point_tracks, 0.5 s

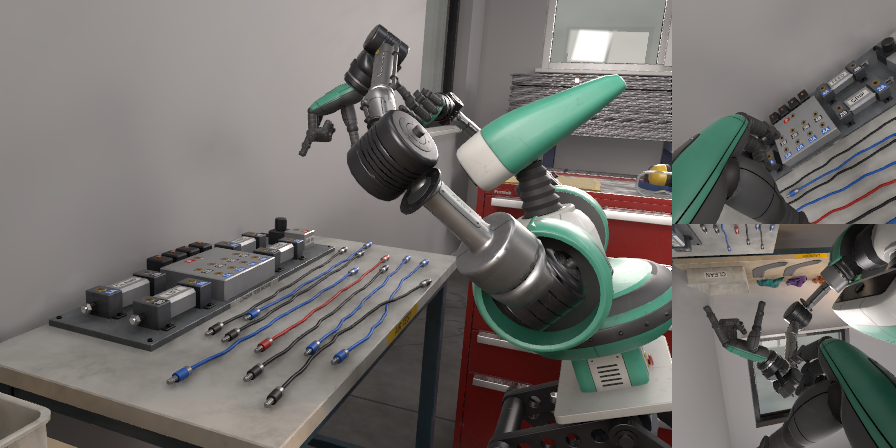R 132 -278 1276, -72 -42 -56, 13 71 -70, 72, tips 15 -12 123, 16 105 124, 6 44 74, -10 40 66, -21 39 60. L -11 -135 1145, -5 98 21, 92 12 -38, 72, tips 15 12 123, 16 -106 124, 6 -44 74, -10 -40 66, -21 -39 60. Base. Camera 413, 5 -98 -21
0: (432.1, 121.5, 1.343)
1: (392.5, 80.9, 1.308)
2: (401.3, 104.9, 1.244)
3: (0.015, -0.012, 0.123)
4: (0.016, 0.105, 0.124)
5: (0.006, 0.044, 0.074)
6: (-0.010, 0.040, 0.066)
7: (-0.021, 0.039, 0.060)
10: (332.1, 87.8, 1.119)
11: (351.6, 154.1, 1.128)
12: (307.6, 150.2, 1.162)
13: (0.015, 0.012, 0.123)
14: (0.016, -0.106, 0.124)
15: (0.006, -0.044, 0.074)
16: (-0.010, -0.040, 0.066)
17: (-0.021, -0.039, 0.060)
base: (0.000, 0.000, 0.000)

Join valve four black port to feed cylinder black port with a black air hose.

0: (415.9, 104.4, 1.373)
1: (360.6, 108.6, 1.400)
2: (368.7, 84.9, 1.317)
4: (0.016, 0.106, 0.124)
10: (332.1, 87.8, 1.120)
11: (351.6, 154.1, 1.128)
12: (307.6, 150.2, 1.162)
